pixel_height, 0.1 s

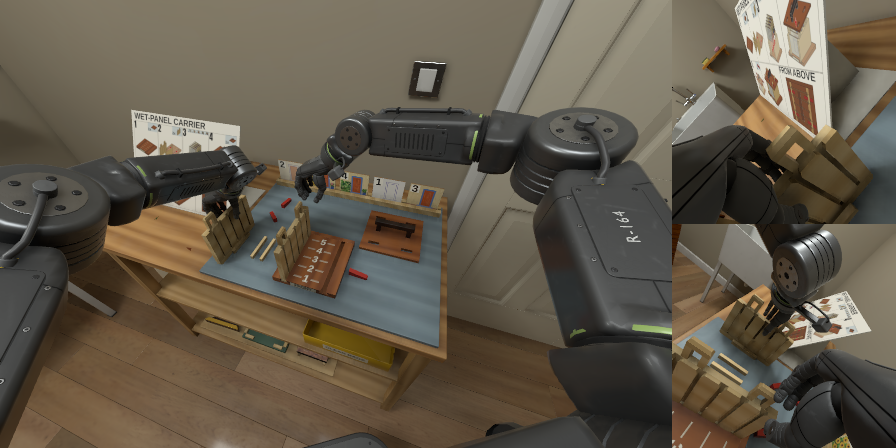R -59 364 465, -5 100 0, -90 -4 43, 18, tips 13 26 103, 17 56 105, 4 57 105, -10 57 102, -23 59 92. L -291 447 501, 0 100 0, 89 0 -46, 29, tips 13 -18 104, 18 -60 105, 3 -60 105, -10 -61 102, -23 -62 92. Base. Head -12 44. Camera 561, 0 70 72, 100 0 0

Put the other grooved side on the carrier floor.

R332180212498535502499t500496501i500501500m500500501r500500500l500500500 L229213111500500500492t500497500i500505500m500505500r500505500l500505500 B500500500
